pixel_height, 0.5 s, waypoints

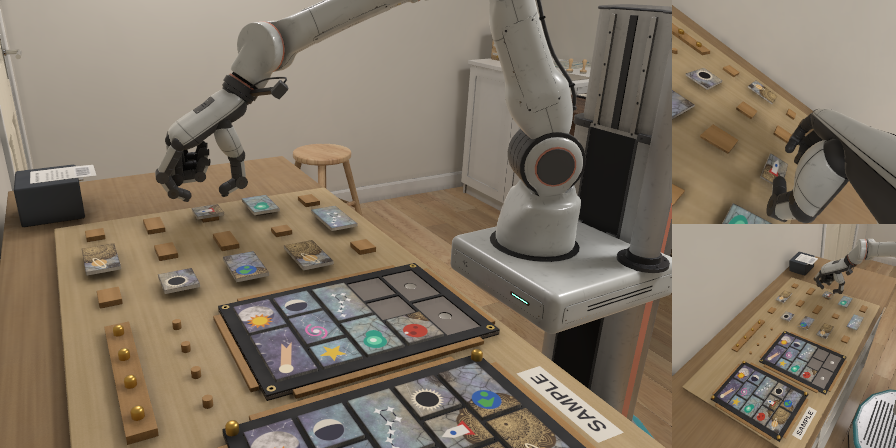R -238 390 1042, 0 100 -1, -92 -1 -39, 29, tips 23 31 156, 23 102 157, 9 62 105, -14 57 94, -30 55 84. Base. Camera 442, 0 39 92, 100 0 0

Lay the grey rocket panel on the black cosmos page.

R206212026500499500499t500500500i500500500m500500500r500500500l500500500 B500500500
